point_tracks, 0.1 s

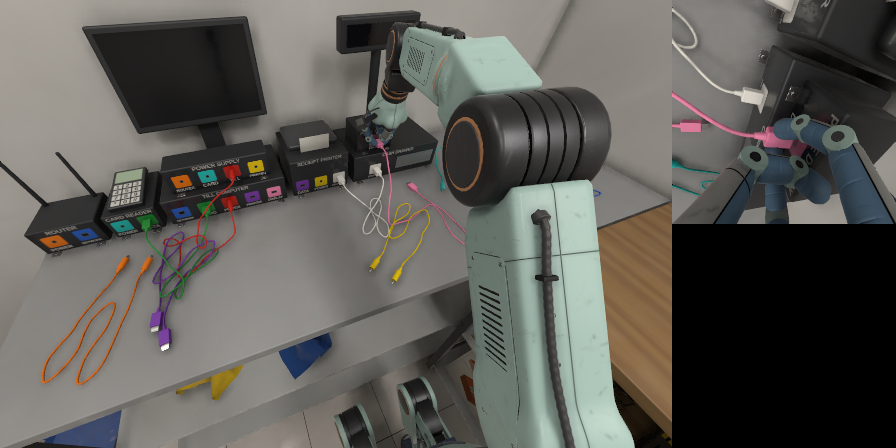R 113 -228 713, -9 39 92, -17 -91 37, 23, tips 0 28 102, 10 -7 141, -18 -2 145. Base. Head -21 47. Camera 491, 0 -68 -73
0: (388.8, 104.2, 0.603)
1: (378.3, 146.0, 0.705)
2: (374.7, 133.6, 0.721)
3: (0.000, 0.028, 0.102)
4: (0.010, -0.007, 0.141)
5: (-0.018, -0.002, 0.145)
base: (0.000, 0.000, 0.000)
head: (-0.360, 0.820)

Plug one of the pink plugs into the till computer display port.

0: (387.4, 103.6, 0.606)
1: (376.4, 143.1, 0.711)
2: (374.1, 135.0, 0.721)
4: (-0.010, -0.003, 0.131)
5: (0.009, -0.002, 0.133)
